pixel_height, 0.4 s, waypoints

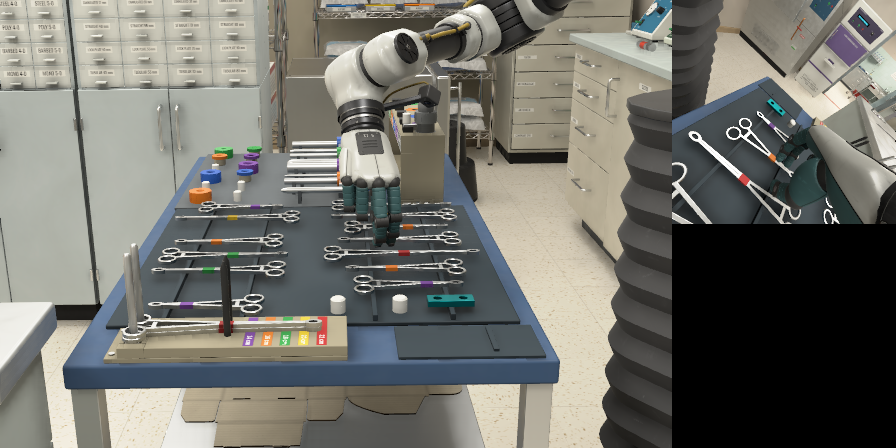R 56 368 1105, 0 100 0, 14 0 -99, 24, tips 15 27 125, 24 66 125, 6 67 126, -10 40 66, -22 39 60. Base. Camera 426, 0 31 95, 100 1 0

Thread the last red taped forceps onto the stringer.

R380231058500500500500t500500500i500501500m500500500r500500500l500501500 B500500470
